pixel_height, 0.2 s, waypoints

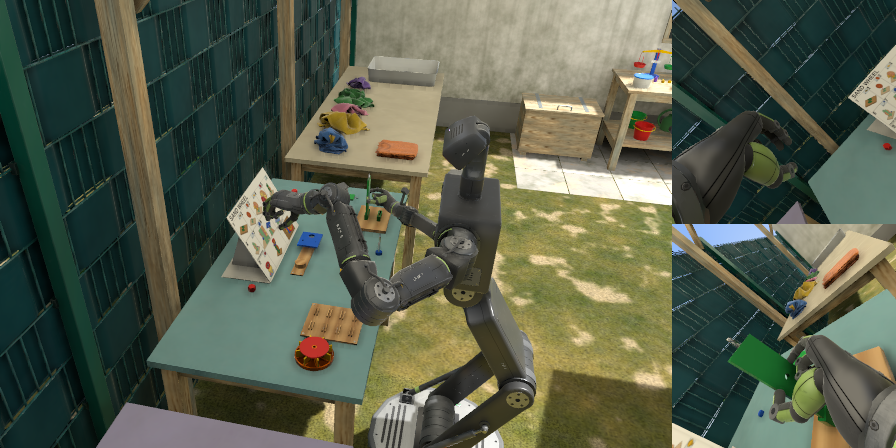R 157 1157 2157, -98 0 20, 20 -1 98, 28, tips 16 18 107, 16 77 108, 6 45 63, -10 43 56, -22 42 51. L -147 806 1341, -44 88 16, 75 46 -47, 27, tips 15 -26 124, 24 -68 126, 6 -68 125, -9 -40 66, -21 -39 60. Base. Camera 1282, 1 52 86, 100 -2 0

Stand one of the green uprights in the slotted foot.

R365195118500500500485t501514496i502484495m500500500r500500500l500500500 L276220476500500500501t500500500i500500500m500500500r500500500l500500500 B500500500
